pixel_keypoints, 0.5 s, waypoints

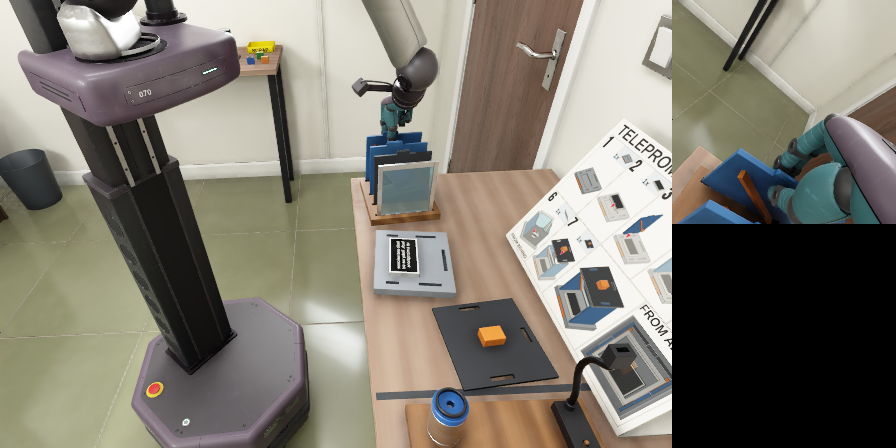R 127 -201 969, 3 75 66, -11 -66 75, 0, tips 15 38 124, 22 53 125, 9 53 124, -9 40 61, -20 38 55. Base. Camera 592, -4 -78 -63

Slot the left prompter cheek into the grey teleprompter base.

R560211396557303401555296408t504531484i498483492m497487493r500500500l500500499
